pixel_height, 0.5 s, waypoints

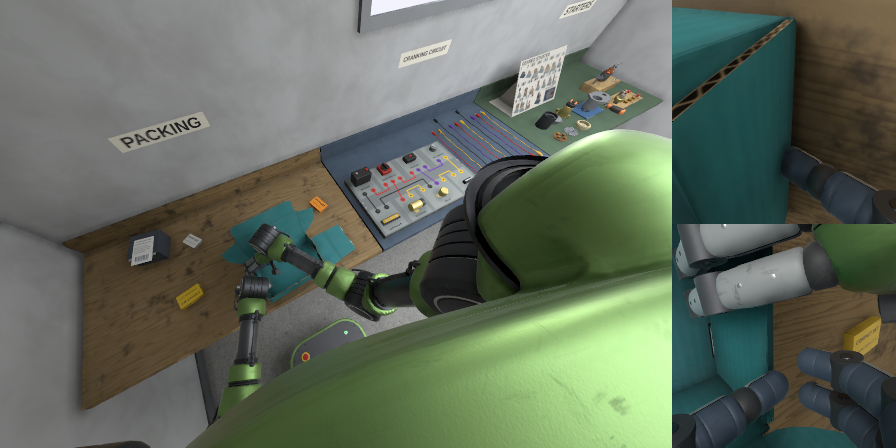R -311 825 271, -61 74 -28, -57 -65 -50, 5, tips 0 -6 141, 12 16 146, -12 16 147. L -293 900 228, 6 90 42, -85 27 -46, 2, tips 0 5 141, 12 -14 146, -12 -14 147. Base. Camera 920, 0 87 50, 100 0 0

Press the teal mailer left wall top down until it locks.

R254271083500500499543t500457508i500500500m500500500 L262286020500500500498t500493497i500507497m500508497 B500500500
